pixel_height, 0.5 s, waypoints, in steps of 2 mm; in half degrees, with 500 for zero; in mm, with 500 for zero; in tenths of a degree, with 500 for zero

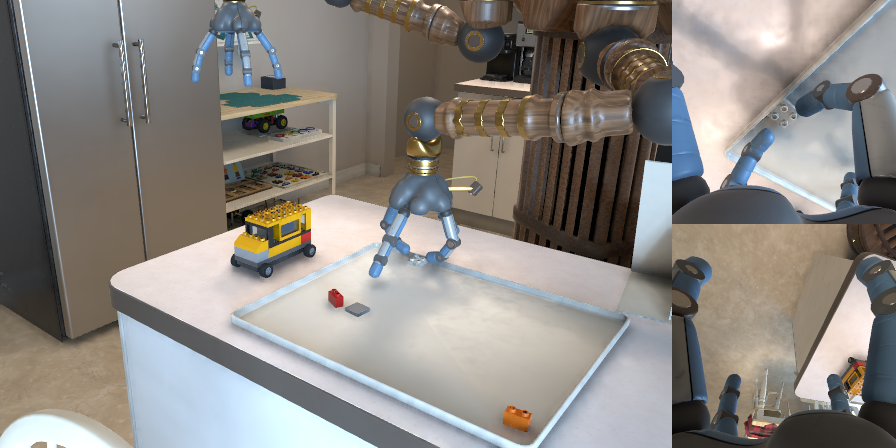R -255 206 1681, 0 100 0, 37 0 -93, 195, tips 0 -110 179, 109 0 179, 0 109 179, -109 0 179. L 171 506 1182, 0 100 0, 76 0 -65, 42, tips 0 31 163, 145 0 159, 0 -31 163, -146 0 158. Base. Camera 1439, 0 35 94, 100 -1 0

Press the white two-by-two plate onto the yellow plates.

R237074616r500500500 L416261461500500500498t500498500i502500499m500502500r500500500 B499500500
